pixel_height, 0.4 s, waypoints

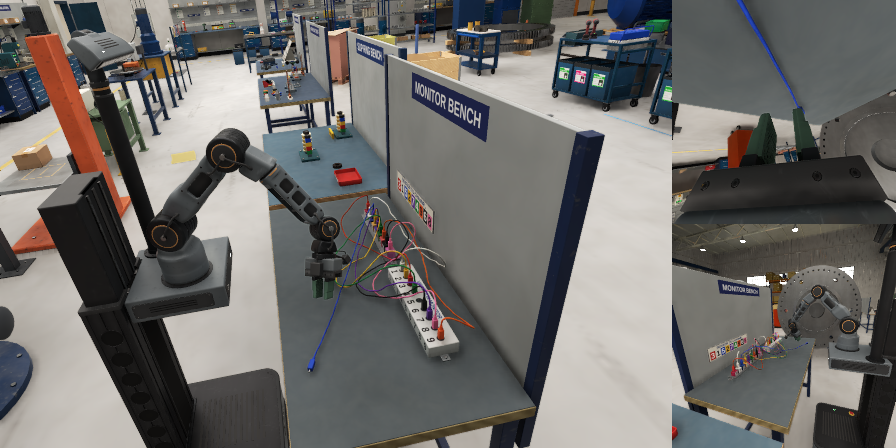R -99 751 934, -9 87 -49, 89 -15 -44, 24. Base. Camera 853, -4 49 87, 100 8 0

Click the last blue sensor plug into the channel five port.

R312343052476476527500 B500500500
